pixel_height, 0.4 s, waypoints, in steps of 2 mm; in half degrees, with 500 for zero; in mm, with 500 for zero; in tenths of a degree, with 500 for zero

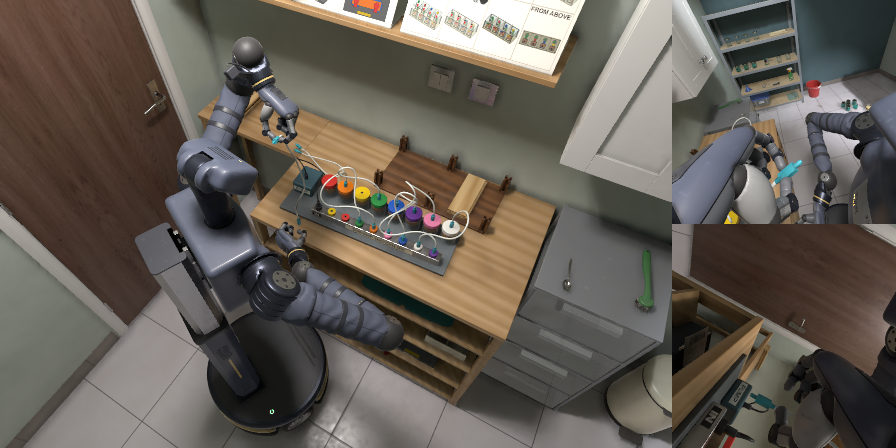R -171 1230 865, 30 22 93, -95 2 30, 11, tips 17 29 107, 18 65 108, 6 44 74, -10 41 66, -22 40 59. L -167 788 819, -16 91 -39, -92 0 39, 2, tips 19 -34 107, 20 -57 107, 7 -45 63, -10 -44 56, -22 -42 51. Base. Camera 2204, -2 81 58, 100 3 0

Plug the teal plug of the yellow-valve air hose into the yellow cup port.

R292226487499500501501t500500500i500500500m500500500r500500500l500500500 L277142708500500500498t502491496i500508495m500500499r500500500l500500500 B500500500
